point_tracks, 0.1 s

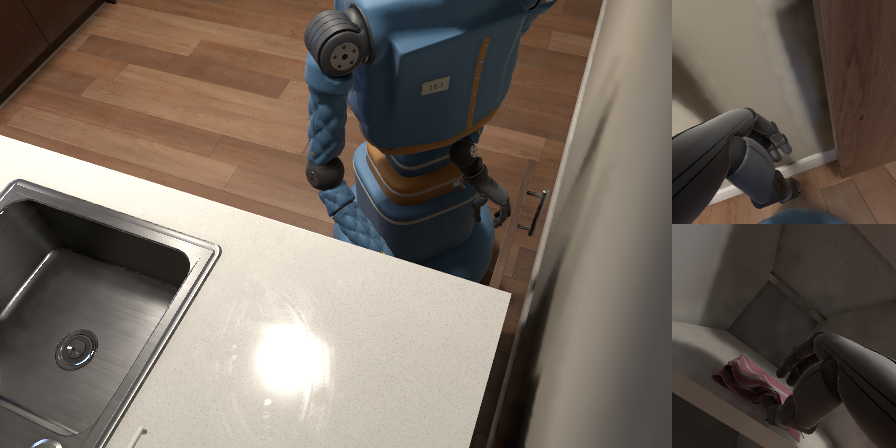R 73 328 1296, -22 95 23, -34 14 -93, 36, tips 16 19 124, 26 72 125, 6 71 125, -15 71 121. L 425 -13 1577, -3 73 68, -97 -20 17, 33, tips 17 -22 124, 26 -71 125, 6 -71 125, -15 -72 121. Camera 1817, -8 -56 -82
0: (379.1, 317.9, 1.269)
1: (370.1, 360.9, 1.323)
2: (363.2, 370.1, 1.270)
3: (0.016, 0.019, 0.124)
4: (0.026, 0.072, 0.125)
5: (0.006, 0.071, 0.125)
6: (-0.015, 0.071, 0.121)
10: (496.1, 185.3, 1.495)
11: (477.2, 216.7, 1.582)
12: (496.1, 220.4, 1.573)
13: (0.017, -0.022, 0.124)
14: (0.026, -0.071, 0.125)
15: (0.006, -0.071, 0.125)
16: (-0.015, -0.072, 0.121)

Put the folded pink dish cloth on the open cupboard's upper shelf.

0: (381.7, 311.7, 1.272)
1: (373.1, 353.8, 1.329)
2: (366.3, 363.2, 1.278)
3: (0.016, 0.021, 0.124)
4: (0.026, 0.072, 0.124)
10: (496.1, 185.3, 1.495)
11: (477.1, 216.7, 1.582)
12: (496.1, 220.4, 1.573)
14: (0.026, -0.072, 0.125)
16: (-0.015, -0.071, 0.121)
